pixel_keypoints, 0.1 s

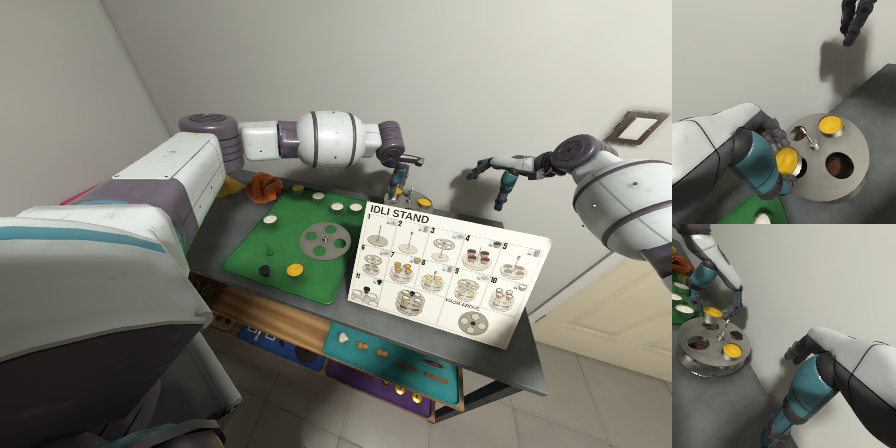R 501 -115 752, -6 57 82, -27 -80 54, 119, tips 21 -14 152, 30 130 154, 6 130 154. L 223 -132 848, 0 73 68, -49 60 -63, 46, tips 21 -25 153, 34 -92 155, 9 -91 154. Base. Head 42 43. Camera 629, 0 -73 -69

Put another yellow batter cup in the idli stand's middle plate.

R672405500t500500500i500500500m500500500 L565405508557453514560443502t501483497i499509499m500508498 B500500500 E500500
